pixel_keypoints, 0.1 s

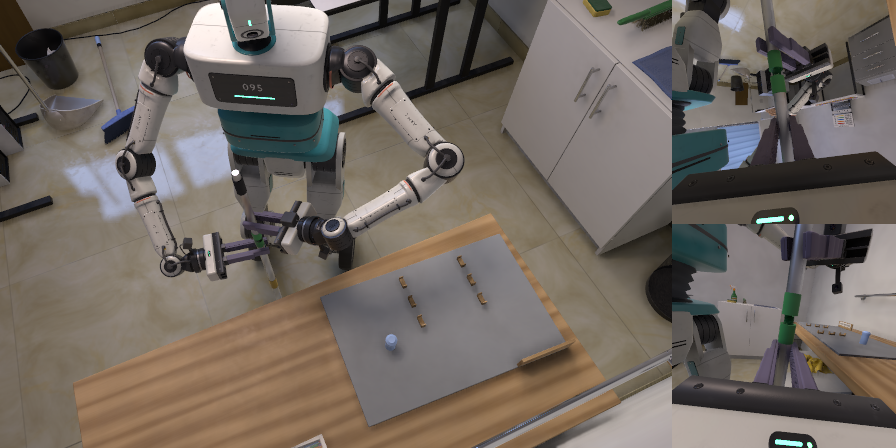R -204 63 1424, 97 -21 9, 23 84 -49, 21. L -219 -9 1297, -86 -12 49, -38 81 -45, 21. Base. Camera 1309, -3 -50 -87

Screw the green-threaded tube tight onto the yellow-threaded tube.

R386545498428526495429535502 L449511495413499505417490498 B500500500
